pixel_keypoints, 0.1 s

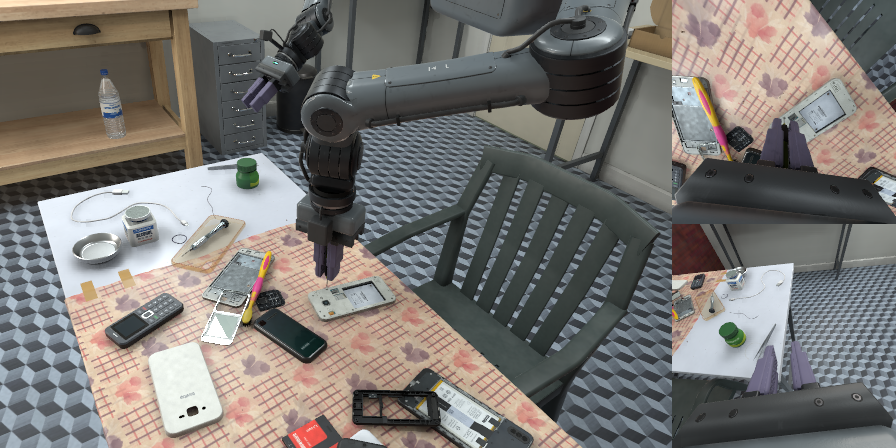R -200 -290 1229, -61 77 -17, -71 -43 56, 22. L -13 72 832, -5 83 56, 90 28 -33, 10. Base. Camera 579, 5 -83 -56

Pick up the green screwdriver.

R447265500421322500411314500 L493469505495565507485559503
